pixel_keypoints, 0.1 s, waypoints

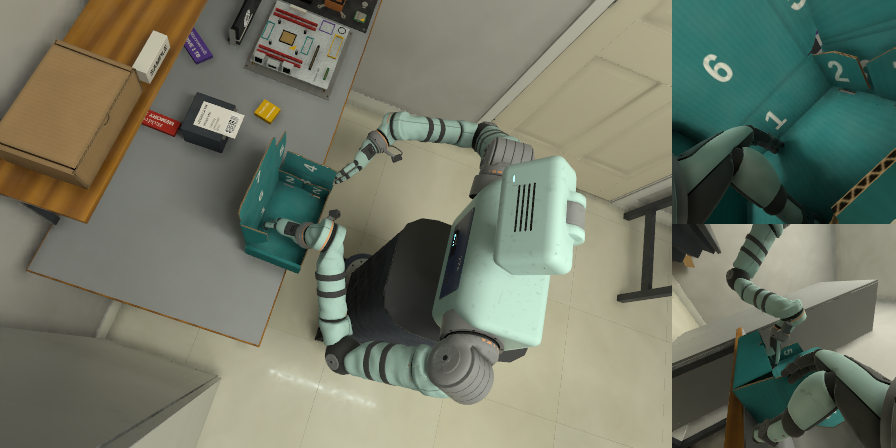R 15 -137 1187, -76 44 49, -28 45 -85, 65, tips 13 1 105, 18 78 106, 2 78 105. L -138 22 1166, -20 22 96, 92 38 10, 81, tips 13 11 103, 18 -89 104, 3 -91 105. Base. Camera 1961, 19 -29 -94

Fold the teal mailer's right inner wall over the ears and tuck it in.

R538391500508415503499434498t500500500i500500500m501501501 L452498510464522508432502510t503495502i500500500m501505502 B500500500
